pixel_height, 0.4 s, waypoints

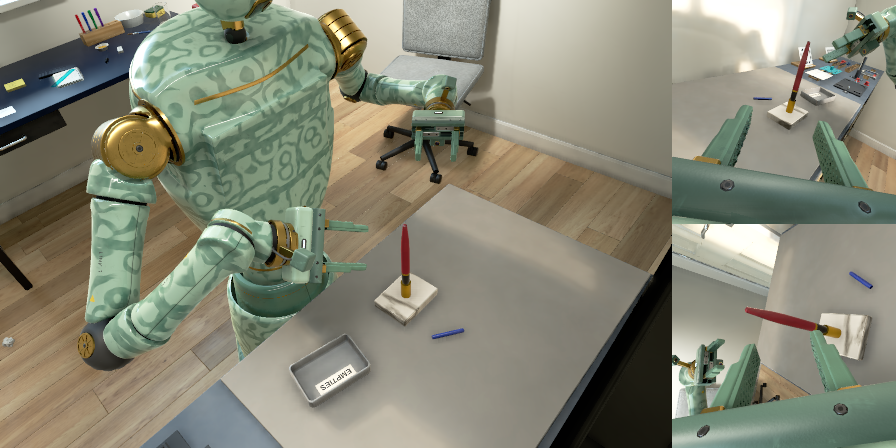R -25 546 524, 84 46 29, -13 69 -71, 50. L 143 579 805, -19 10 -98, -98 1 20, 60. Base. Camera 741, -8 68 73, 99 11 0

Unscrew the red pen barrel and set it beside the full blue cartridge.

R366230225542547557500 L432187137503524499500 B500500501
